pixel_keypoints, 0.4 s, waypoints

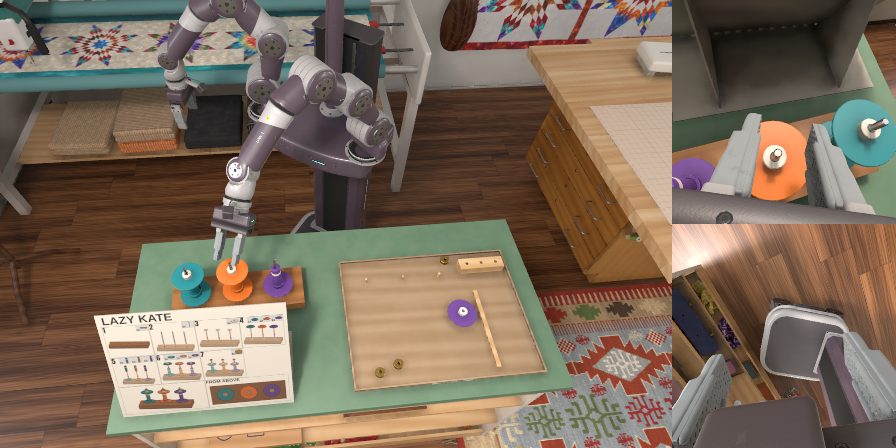R -505 -371 1491, -3 59 81, 13 -80 59, 94. L -276 84 1107, -22 96 17, -96 -25 14, 38. Base. Camera 2021, 2 -59 -80

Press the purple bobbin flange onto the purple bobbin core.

R343292500346353500357321500 L405482500386546500407554500 B500500500
